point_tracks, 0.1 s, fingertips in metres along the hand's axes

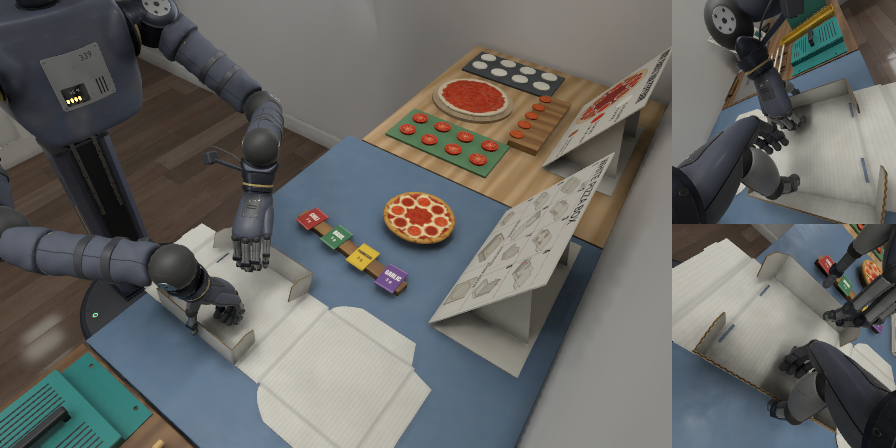R -253 193 909, -23 83 50, 58 -29 76, 47, tips 15 15 124, 21 75 125, 4 77 125, -13 78 122, -27 80 109. L -177 60 947, -2 69 72, 15 -71 69, 46, tips 15 -16 124, 21 -78 126, 4 -77 126, -12 -78 122, -28 -80 109. Base. Camera 821, 3 -69 -72
0: (213.1, 273.2, 0.849)
1: (193.3, 328.2, 0.884)
2: (220.1, 312.9, 0.934)
3 thumb: (0.015, 0.015, 0.124)
4 index: (0.021, 0.075, 0.125)
5 middle: (0.004, 0.077, 0.125)
6 ring: (-0.013, 0.078, 0.122)
7 little: (-0.027, 0.080, 0.109)
10: (241.6, 210.3, 0.861)
11: (253.4, 240.1, 0.970)
12: (244.4, 264.2, 0.924)
13 thumb: (0.015, -0.016, 0.124)
14 index: (0.021, -0.078, 0.126)
15 middle: (0.004, -0.077, 0.126)
16 ring: (-0.012, -0.078, 0.122)
17 little: (-0.028, -0.080, 0.109)
base: (0.000, 0.000, 0.000)

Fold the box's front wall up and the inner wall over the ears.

0: (213.8, 277.2, 0.856)
1: (193.7, 331.5, 0.891)
2: (219.4, 316.9, 0.940)
3 thumb: (0.015, 0.021, 0.124)
4 index: (0.021, 0.083, 0.126)
5 middle: (0.004, 0.080, 0.126)
10: (242.4, 211.3, 0.860)
11: (254.0, 240.8, 0.970)
12: (244.9, 265.2, 0.924)
16 ring: (-0.012, -0.079, 0.122)
17 little: (-0.027, -0.080, 0.109)
